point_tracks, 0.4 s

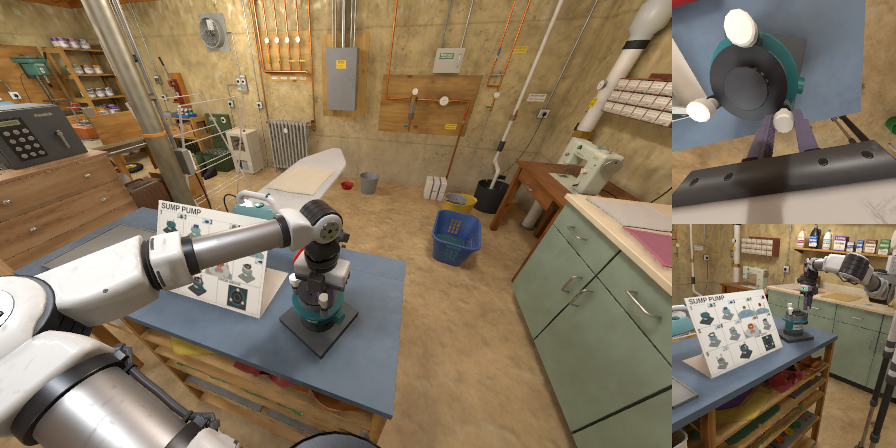R -29 178 536, 0 82 58, 95 19 -26, 27. Base. Camera 628, 0 -82 -57
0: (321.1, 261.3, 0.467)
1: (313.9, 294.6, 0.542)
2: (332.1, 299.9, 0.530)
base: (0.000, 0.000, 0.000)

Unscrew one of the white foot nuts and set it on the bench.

0: (320.6, 260.9, 0.466)
1: (315.9, 301.1, 0.526)
2: (329.4, 293.0, 0.545)
